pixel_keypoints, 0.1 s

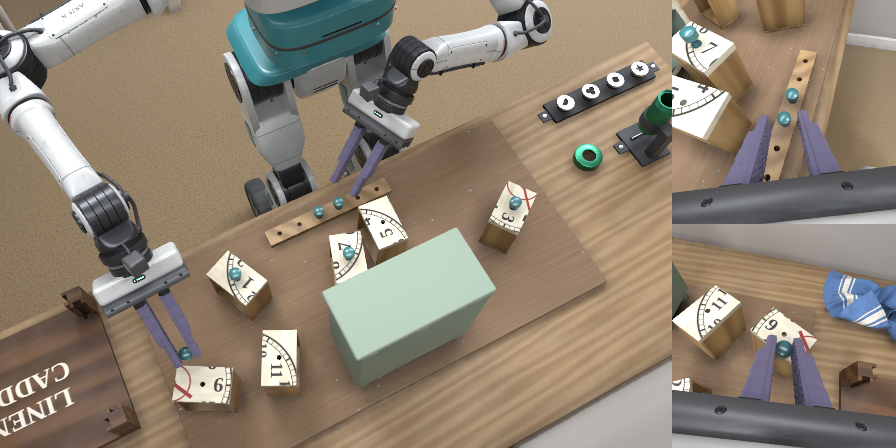R -234 200 995, 36 85 39, -87 46 -20, 20. L 20 -77 1206, -43 79 45, -77 -58 27, 35. Base. Camera 1147, -1 -42 -91

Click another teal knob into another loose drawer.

R313597500355685498343694502 L538356500498425500521449500
